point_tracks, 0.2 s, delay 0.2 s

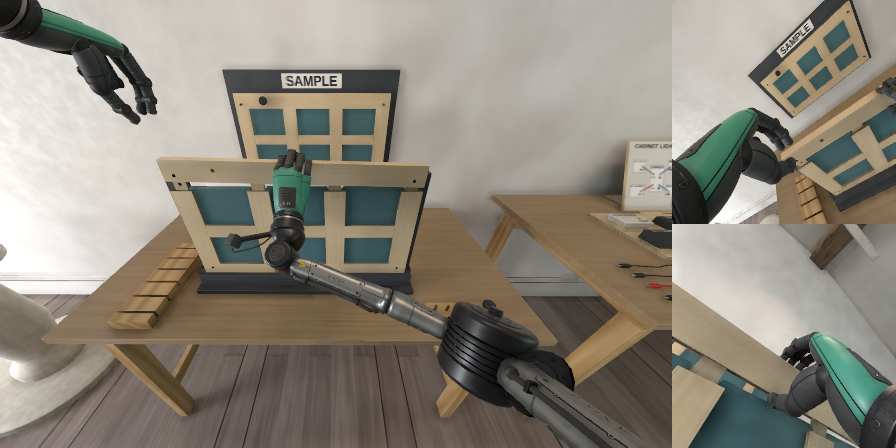R -107 -121 536, 1 -48 88, 2 -88 -48, 49, tips 16 14 124, 21 78 125, 4 78 125, -13 78 122, -27 75 109. L -332 -190 376, 0 63 78, -6 78 -62, 17, tips 15 -31 124, 24 -63 125, 6 -63 125, -10 -40 66, -21 -39 59. Base. Head 0 28. Camera 1337, 0 -83 -56
0: (278.7, 189.8, 0.431)
1: (291.6, 186.3, 0.553)
2: (289.3, 157.8, 0.520)
3: (0.016, 0.014, 0.124)
4: (0.021, 0.078, 0.125)
5: (0.004, 0.078, 0.125)
6: (-0.013, 0.078, 0.122)
7: (-0.027, 0.075, 0.109)
10: (71.8, 12.3, 0.282)
11: (130.4, 114.9, 0.364)
12: (143.9, 104.5, 0.388)
13: (0.015, -0.031, 0.124)
14: (0.024, -0.063, 0.125)
15: (0.006, -0.063, 0.125)
16: (-0.010, -0.040, 0.066)
17: (-0.021, -0.039, 0.059)
base: (0.000, 0.000, 0.000)
head: (0.000, 0.488)

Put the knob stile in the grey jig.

0: (279.2, 194.4, 0.435)
1: (291.6, 186.9, 0.554)
2: (289.8, 165.0, 0.528)
3: (0.018, 0.055, 0.111)
4: (0.020, 0.056, 0.120)
5: (0.004, 0.066, 0.122)
6: (-0.013, 0.073, 0.121)
10: (71.0, 11.8, 0.281)
11: (129.9, 114.7, 0.363)
12: (143.6, 104.3, 0.387)
14: (0.024, -0.064, 0.125)
17: (-0.021, -0.039, 0.060)
